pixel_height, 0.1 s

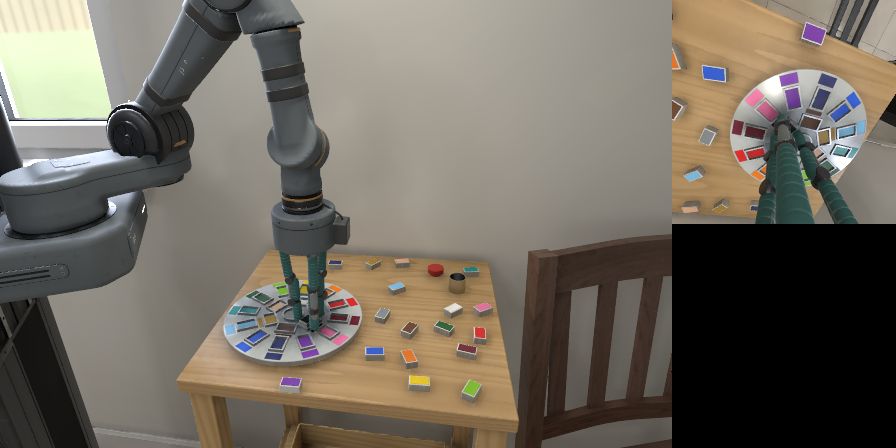R -64 467 674, -1 100 0, -66 0 -75, 29. Base. Camera 500, -2 41 91, 100 4 0

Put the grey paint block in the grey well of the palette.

R311307044500500500499 B500500500
